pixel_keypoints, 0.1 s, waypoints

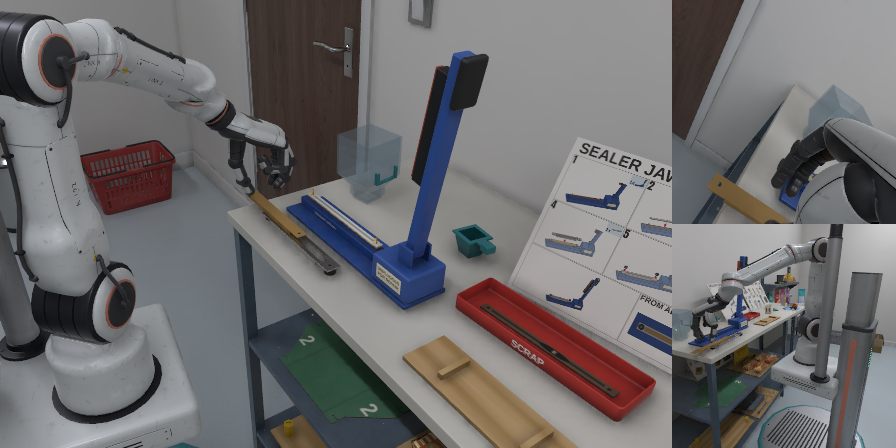R -164 -89 1298, 4 84 53, 84 -31 44, 38, tips 21 37 176, 34 96 178, 9 97 178, -14 58 94, -31 55 84. Base. Camera 670, 1 -86 -52

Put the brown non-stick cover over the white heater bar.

R421372504413452502438440505t500500500m500501500r500500499l501501499 B500500500
